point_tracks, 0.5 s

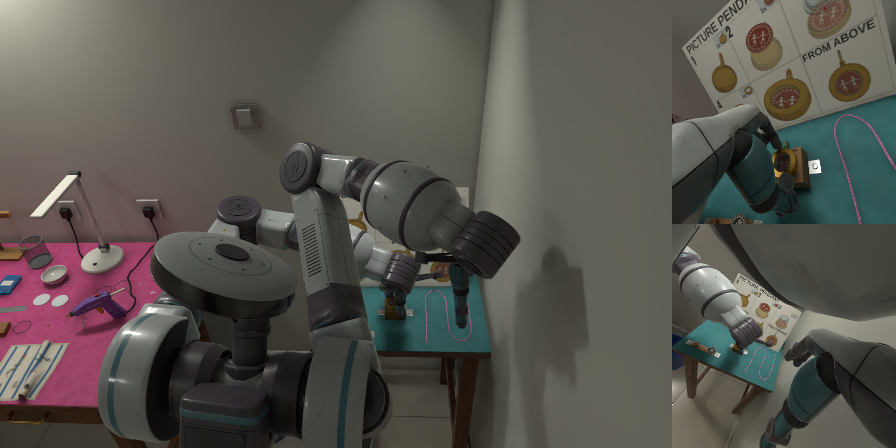R 253 138 1050, 7 79 60, 19 -60 77, 119, tips 21 -14 152, 30 130 154, 6 130 155. L 168 227 1506, 8 80 60, 27 56 -78, 28, tips 24 -25 134, 25 -91 135, 8 -54 92. Base. Camera 1145, -8 -79 -60
0: (465.3, 245.7, 0.978)
1: (460.5, 317.4, 0.996)
2: (461.1, 268.4, 1.104)
3: (0.021, -0.014, 0.152)
4: (0.030, 0.130, 0.154)
5: (0.006, 0.130, 0.155)
10: (392.4, 271.0, 1.434)
11: (396.1, 307.6, 1.488)
12: (390.3, 296.3, 1.525)
13: (0.024, -0.025, 0.134)
14: (0.025, -0.091, 0.135)
15: (0.008, -0.054, 0.092)
base: (0.000, 0.000, 0.000)

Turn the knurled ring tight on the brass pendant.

0: (465.1, 245.9, 0.977)
1: (460.2, 317.5, 0.996)
2: (460.9, 268.5, 1.103)
10: (392.8, 270.6, 1.434)
11: (396.6, 306.8, 1.488)
12: (389.4, 296.0, 1.524)
13: (0.024, -0.026, 0.134)
